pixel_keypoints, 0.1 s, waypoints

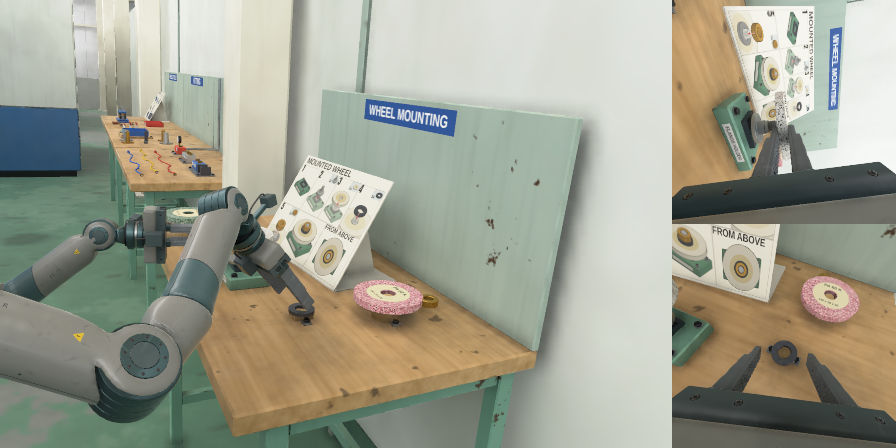R -90 145 1076, 42 66 62, 67 24 -70, 84. L -287 27 1254, 97 1 24, 8 -96 -26, 16. Base. Camera 490, 7 -96 -26

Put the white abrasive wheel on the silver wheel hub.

R427549500 L330522504381516505381528502 B499499500
